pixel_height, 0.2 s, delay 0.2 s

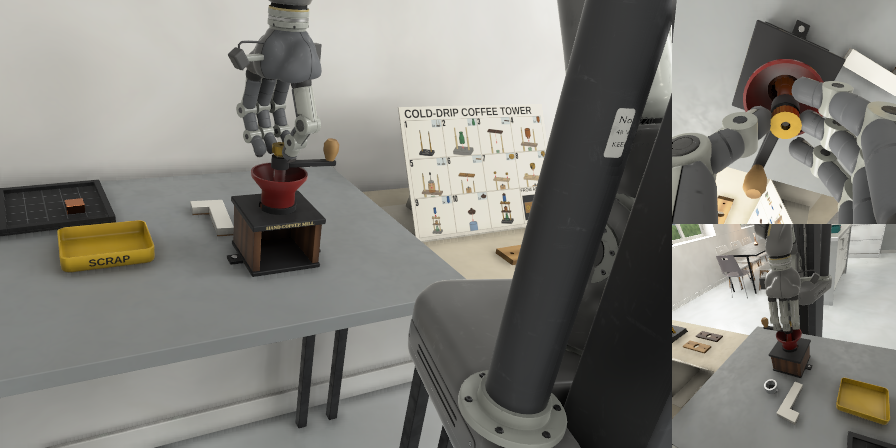R -59 288 887, 0 100 0, -70 0 71, 21, tips 0 -22 175, 30 15 176, 0 23 178, -30 17 176. Camera 491, 4 43 90, 100 -9 0

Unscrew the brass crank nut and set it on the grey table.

R280141204500405501485t500513495i500497500m500489497r500498500
